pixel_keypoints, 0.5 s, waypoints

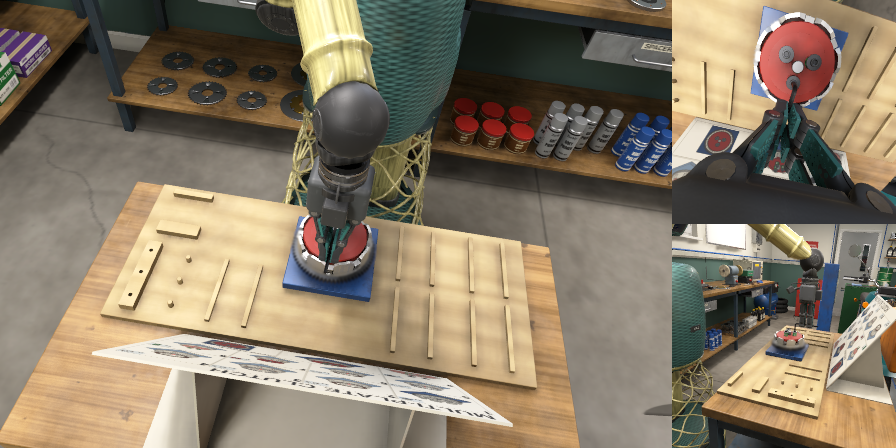R -6 28 752, -10 64 76, 98 20 -4, 4. Camera 752, 8 -62 -78

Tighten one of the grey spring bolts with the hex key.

R486430510474505516482518506
